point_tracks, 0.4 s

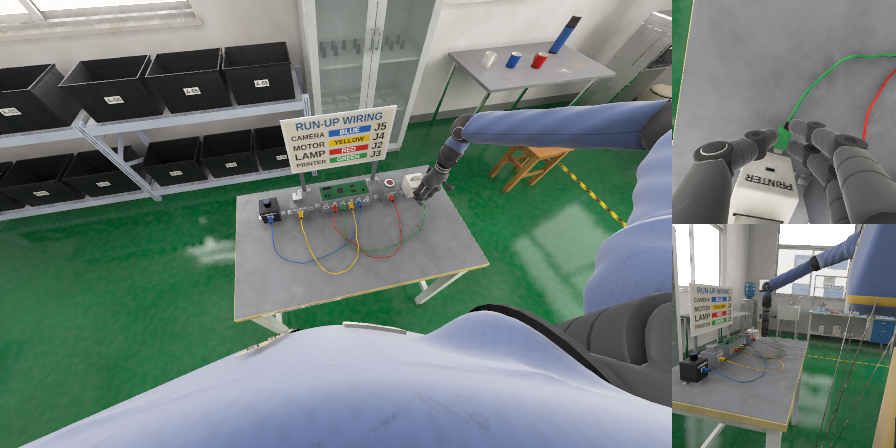R 404 -118 1035, -7 55 83, -88 36 -31, 12, tips 0 -19 176, 15 15 178, -15 14 178. Camera 879, 0 -53 -85
0: (433.7, 179.0, 0.935)
1: (425.0, 196.4, 1.040)
2: (419.8, 198.6, 1.030)
3: (0.000, -0.019, 0.176)
4: (0.015, 0.015, 0.178)
5: (-0.015, 0.014, 0.178)

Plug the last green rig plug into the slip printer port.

0: (431.6, 176.7, 0.946)
1: (422.2, 194.5, 1.049)
2: (419.0, 195.9, 1.043)
3: (0.000, -0.015, 0.175)
4: (0.015, 0.011, 0.177)
5: (-0.015, 0.011, 0.177)
